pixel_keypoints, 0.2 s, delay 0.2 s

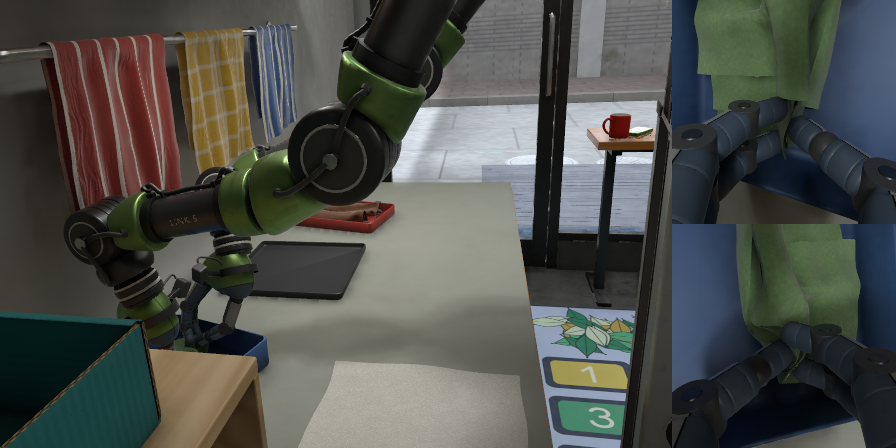R -219 181 936, -43 90 10, -83 -44 33, 0, tips 0 -3 145, 12 7 148, -12 12 143. L -270 217 847, -16 81 56, 86 40 -33, 0, tips 0 11 146, 12 -7 148, -12 -6 147. Base. Camera 515, -6 -94 -33

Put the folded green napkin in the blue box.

R403578496377683495368673496t500520488i500480490m500495498 L323646496329740495319731495t500488495i500511495m500509496 B500500500
